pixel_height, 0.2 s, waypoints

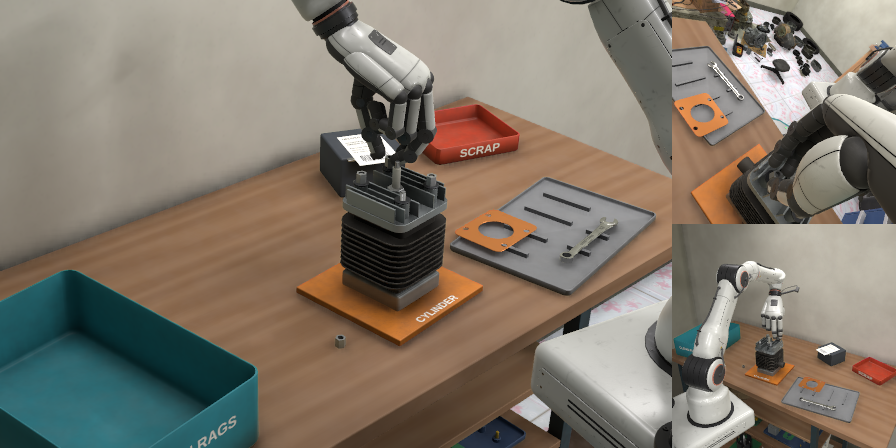R 94 690 1449, -1 100 0, 95 1 -32, 11, tips 21 50 176, 34 82 178, 9 82 178, -14 57 94, -30 55 85. Base. Camera 904, 1 49 87, 100 -2 0

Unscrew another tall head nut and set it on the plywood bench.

R388152207499506500492t500503500i500495500m500495500r500500500l501500500 B500500500
